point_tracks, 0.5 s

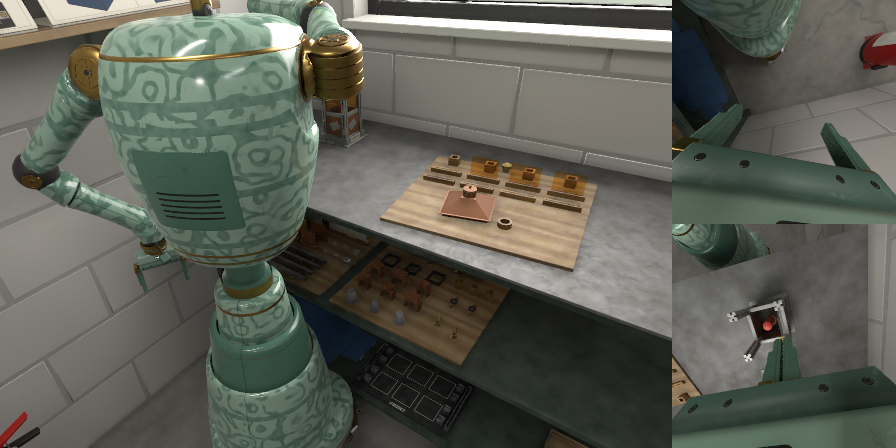R -209 -435 1393, 0 88 47, -79 -29 54, 1. L -510 171 1359, 5 84 55, -91 27 -33, 110. Base. Camera 1497, -6 -84 -54
0: (264.3, 40.1, 1.337)
1: (269.6, 82.3, 1.388)
2: (264.8, 81.5, 1.399)
10: (154.6, 247.9, 1.293)
11: (142.6, 286.8, 1.338)
12: (187.2, 273.5, 1.380)
base: (0.000, 0.000, 0.000)

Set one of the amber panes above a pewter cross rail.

0: (261.4, 43.8, 1.331)
1: (268.8, 85.4, 1.389)
2: (264.2, 84.6, 1.400)
10: (154.5, 247.9, 1.293)
11: (142.6, 286.8, 1.338)
12: (187.1, 273.5, 1.380)
